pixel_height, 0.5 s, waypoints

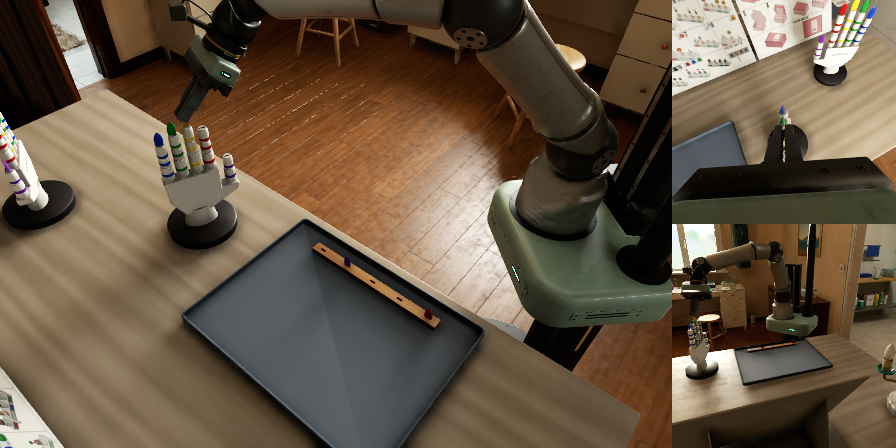R -257 477 741, -57 76 -30, -46 0 89, 3. Base. Camera 743, 0 71 70, 100 -1 0

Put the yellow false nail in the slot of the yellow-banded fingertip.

R184115259500500500497 B500501499
